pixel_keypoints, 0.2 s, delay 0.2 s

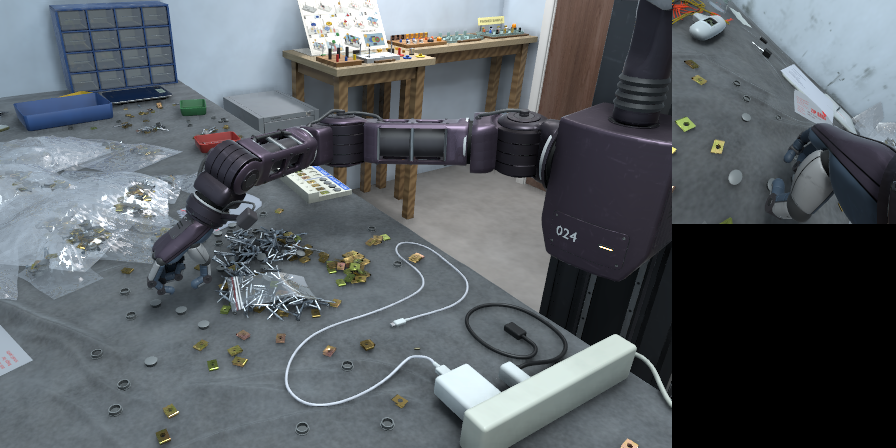R -228 101 824, 0 89 46, -90 20 -39, 13, tips 14 21 91, 14 57 92, 6 37 62, -8 34 55, -18 33 50. Base. Camera 512, 1 -89 -45

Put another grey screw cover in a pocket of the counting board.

R299538401328647410300658405t500499500i500500500m500500500r500501500l500500500 B500500500
